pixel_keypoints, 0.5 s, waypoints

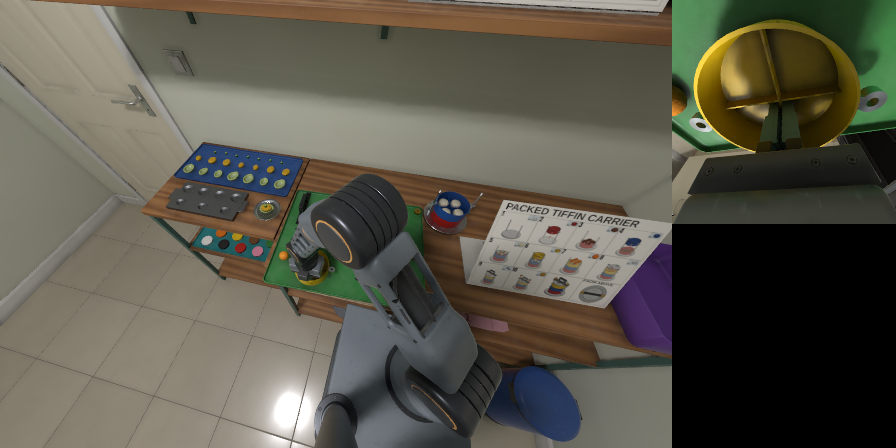R -89 168 760, -1 56 83, 97 20 -13, 2. Base. Head 14 55. Camera 744, 0 -57 -82

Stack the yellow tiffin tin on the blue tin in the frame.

R471544486473567487476568489 B500500500
